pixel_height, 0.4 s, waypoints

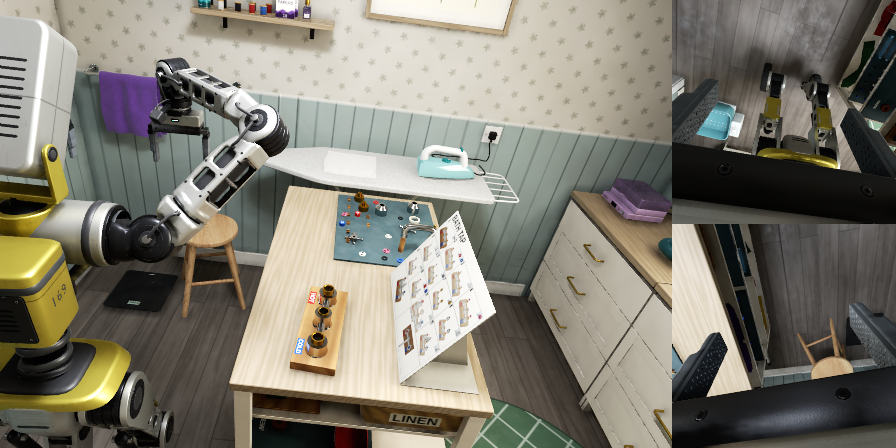R -338 474 992, 0 100 0, -100 0 -4, 110. L -674 494 1003, 0 100 0, 100 0 4, 110. Base. Camera 852, 6 53 84, 99 -11 0

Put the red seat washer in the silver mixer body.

R181157379 L047149358 B534500494
